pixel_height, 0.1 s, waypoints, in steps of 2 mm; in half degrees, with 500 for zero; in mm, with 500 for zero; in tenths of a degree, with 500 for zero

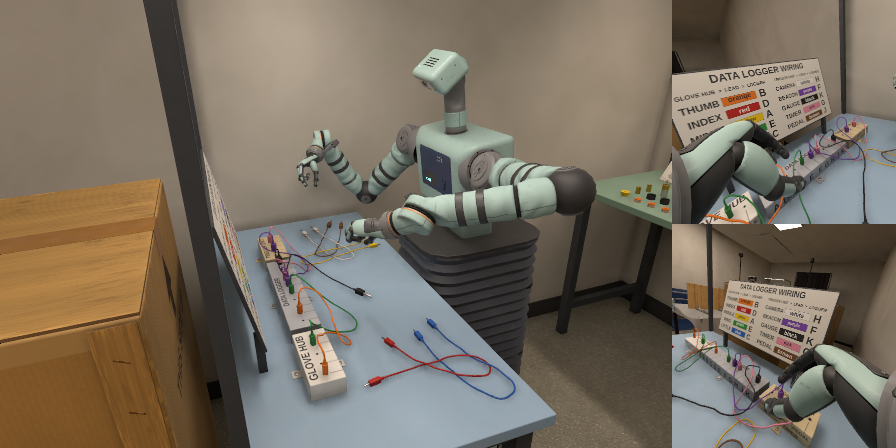R -111 477 1445, 18 77 -61, -83 -21 -51, 14, tips 13 21 105, 13 58 105, 6 36 63. L 31 476 982, -19 77 61, 98 21 4, 17, tips 13 -19 104, 12 -60 105, 5 -36 63. Base. Camera 1535, -2 40 92, 100 5 0

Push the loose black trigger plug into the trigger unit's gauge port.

R309183529502500500501t500499499i500501500m500500500 L357239529499501500500t500500500i500500500m500500500 B500503500
